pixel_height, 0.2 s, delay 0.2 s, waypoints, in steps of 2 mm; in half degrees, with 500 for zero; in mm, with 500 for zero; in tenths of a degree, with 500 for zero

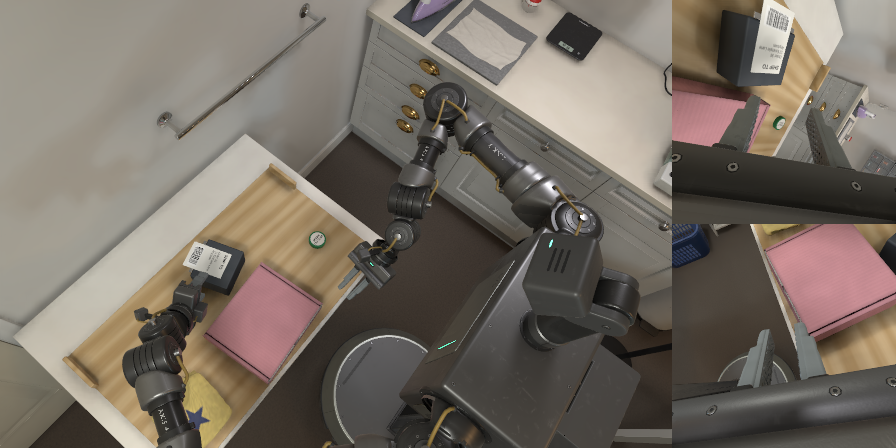R 154 1084 314, -53 70 -47, -67 -1 74, 23. L -205 1092 312, 17 67 73, 16 -74 65, 49. Base. Camera 2136, 10 91 41, 99 -11 0

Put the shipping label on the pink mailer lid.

R344287525500500499500 L198284519500500499500 B569500499
